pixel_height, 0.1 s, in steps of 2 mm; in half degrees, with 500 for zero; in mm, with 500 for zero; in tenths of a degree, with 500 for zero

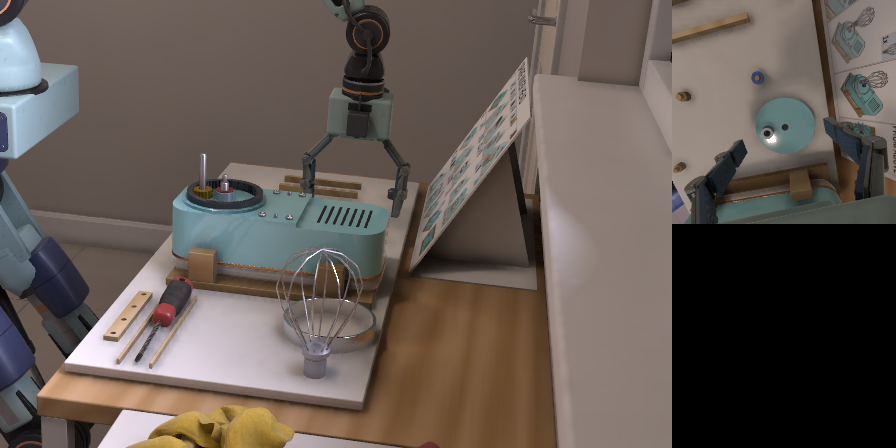R 62 579 1609, -2 100 0, 99 2 -11, 125. Base. Camera 1366, 2 35 93, 100 -6 0

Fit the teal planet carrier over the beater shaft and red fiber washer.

R352206393500500499500
